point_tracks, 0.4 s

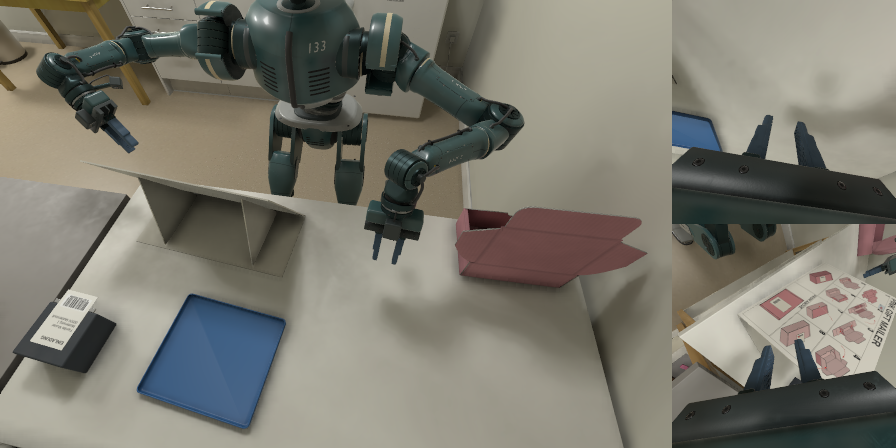R -525 -202 811, 58 73 35, 67 -19 -72, 30. L 109 70 703, -9 81 57, 97 21 -15, 32. Base. Camera 738, -1 -55 -83
0: (88.8, 103.1, 0.769)
1: (127.1, 147.3, 0.829)
2: (131.2, 140.0, 0.793)
10: (395.2, 209.1, 0.634)
11: (396.0, 257.3, 0.699)
12: (372.9, 252.0, 0.706)
base: (0.000, 0.000, 0.000)

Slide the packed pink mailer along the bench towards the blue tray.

0: (88.8, 103.0, 0.769)
1: (127.0, 147.3, 0.829)
2: (131.1, 140.0, 0.793)
10: (436.2, 178.8, 0.663)
11: (434.8, 225.7, 0.734)
12: (412.2, 222.5, 0.739)
